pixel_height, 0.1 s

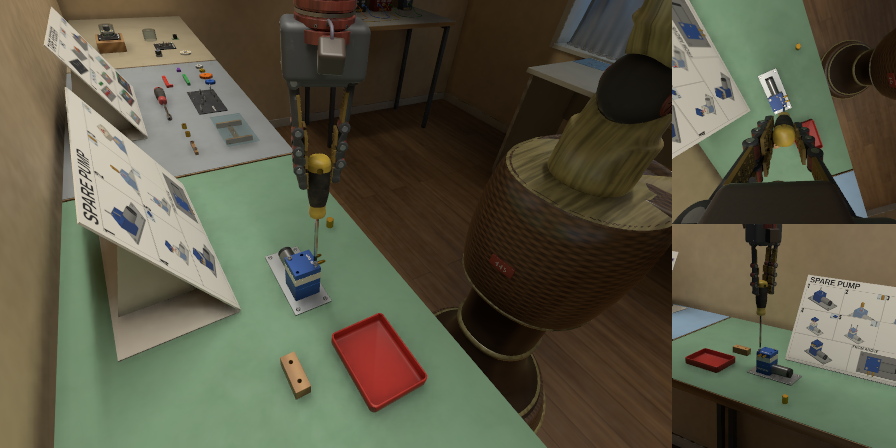R -7 262 416, 0 100 -1, 99 0 15, 31. Camera 533, 4 66 75, 100 -6 0

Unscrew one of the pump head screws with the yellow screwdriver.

R318168269500532500469
